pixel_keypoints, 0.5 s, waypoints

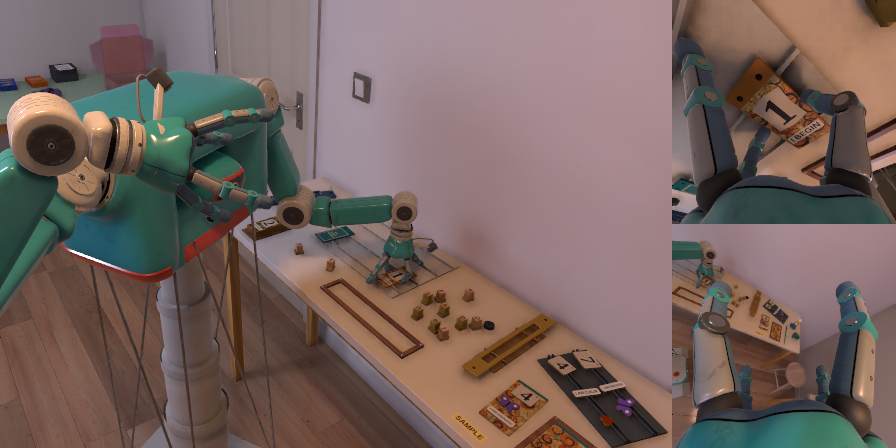R -114 -68 664, 80 10 59, 43 59 -68, 126, tips 0 -73 123, 72 0 123, 0 72 123, -72 0 123. L 167 142 1525, -6 87 49, 55 44 -71, 53, tips 0 33 123, 92 0 113, 0 -33 123, -93 0 111. Base. Camera 898, 5 -87 -50

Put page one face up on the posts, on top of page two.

R308389500 L563513495565576499552560492t500498499i501500500m500502500r502500502 B500500500
